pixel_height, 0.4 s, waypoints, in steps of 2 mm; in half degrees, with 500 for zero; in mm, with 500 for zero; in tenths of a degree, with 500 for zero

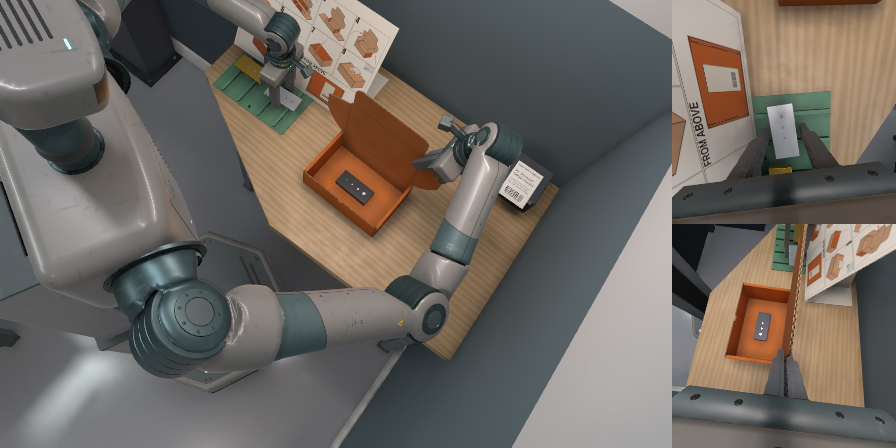R 281 1040 477, -32 91 26, 64 1 77, 2. L -50 1212 746, -1 100 -1, -54 -1 -84, 58. Base. Camera 2099, 8 95 29, 100 -8 0

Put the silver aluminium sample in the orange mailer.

R419161530500500500498 L282094443501500499460 B500500500
